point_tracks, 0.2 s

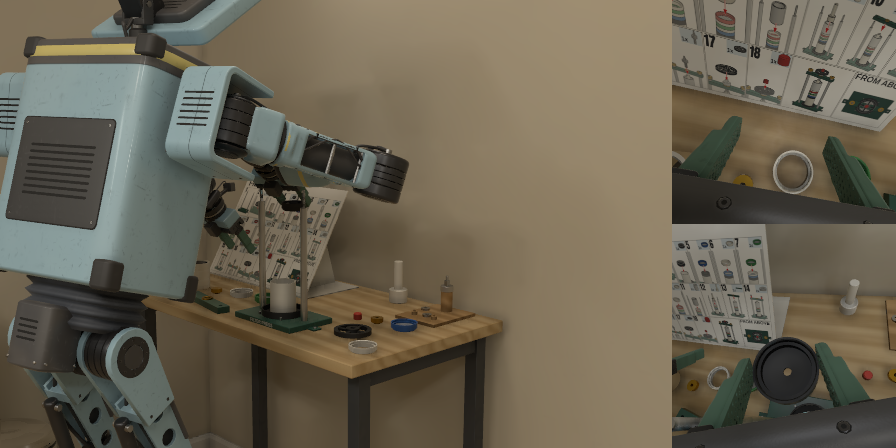R -98 -57 2131, 34 54 77, 89 8 -45, 58. L -250 57 2375, 45 71 54, 69 12 -72, 78. Base. Camera 570, 0 -99 -16
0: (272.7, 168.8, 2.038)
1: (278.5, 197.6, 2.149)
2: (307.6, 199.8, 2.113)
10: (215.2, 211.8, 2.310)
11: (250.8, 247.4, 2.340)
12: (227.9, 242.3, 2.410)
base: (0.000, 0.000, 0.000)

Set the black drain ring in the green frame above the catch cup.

0: (257.6, 181.9, 2.008)
1: (268.9, 211.0, 2.115)
2: (293.6, 213.4, 2.080)
10: (215.4, 211.8, 2.310)
11: (251.0, 247.4, 2.340)
12: (228.0, 242.3, 2.410)
